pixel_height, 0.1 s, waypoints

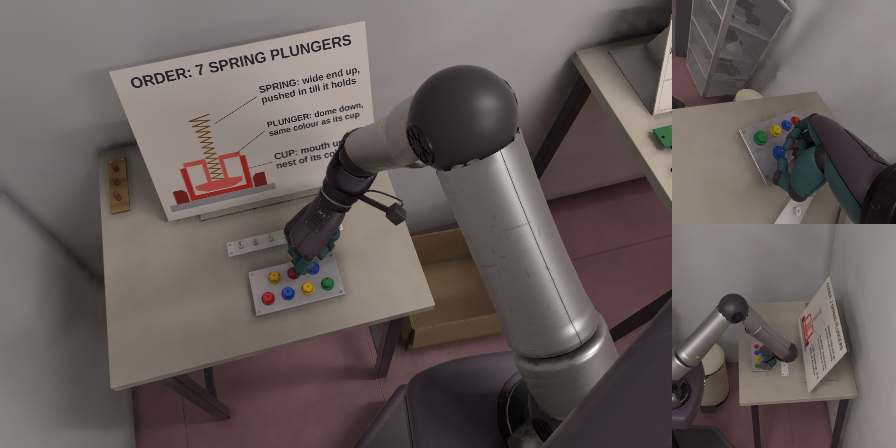R -57 878 385, -9 99 -5, -69 -10 -72, 3, tips 17 33 106, 18 60 107, 7 43 74, -10 40 66, -21 39 60. Base. Camera 898, -2 88 47, 100 2 0

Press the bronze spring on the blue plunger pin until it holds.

R314262018501500500501t500499500i500500501m500500499r500500499l500500500 B500500500
